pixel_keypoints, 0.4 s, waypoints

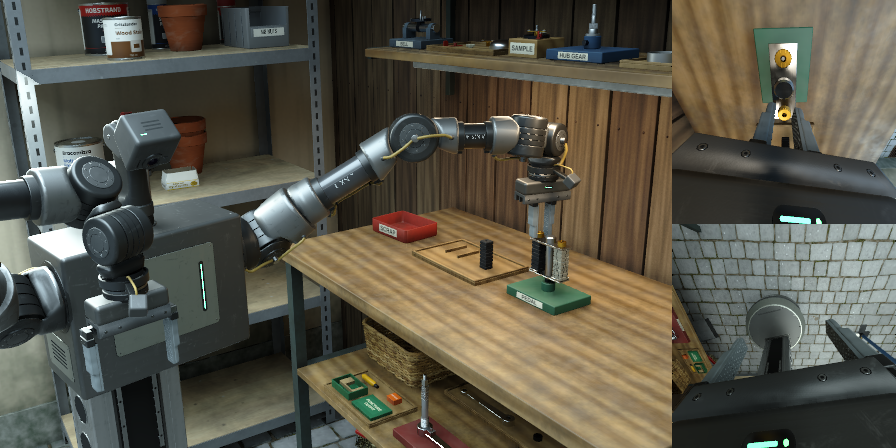R -297 214 1090, 4 95 30, -76 23 -61, 110. L 454 16 1624, 4 95 31, -97 11 -23, 24. Base. Camera 679, -4 -95 -30

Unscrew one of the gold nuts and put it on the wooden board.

R291602500 L705430500697509503707508496
